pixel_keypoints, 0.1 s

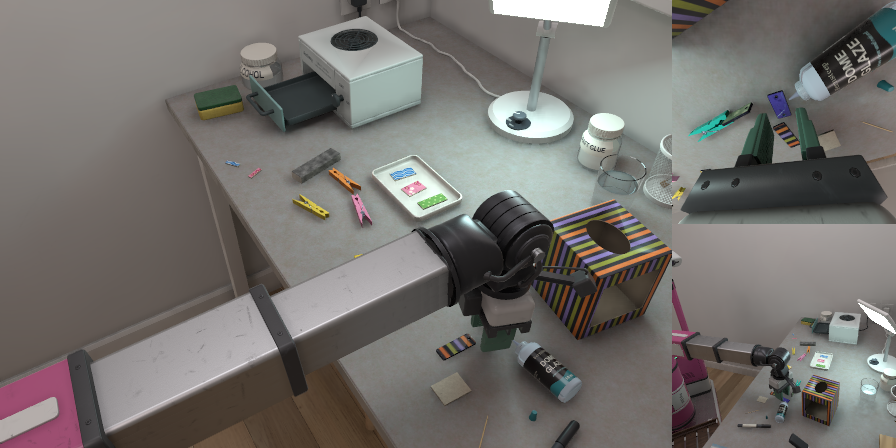R 206 141 791, 5 73 68, 14 67 -73, 30. Camera 690, -6 -72 -69

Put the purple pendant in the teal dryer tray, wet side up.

R664574510646641509658686509
